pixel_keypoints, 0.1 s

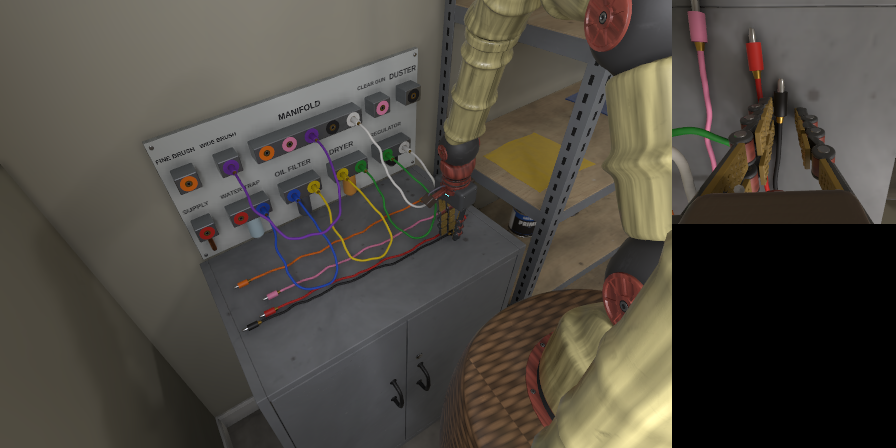R 305 16 1038, 16 65 74, 54 57 -62, 23. Base. Camera 781, -11 -72 -68

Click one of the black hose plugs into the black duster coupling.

R615460502607499505620517499 B500500500
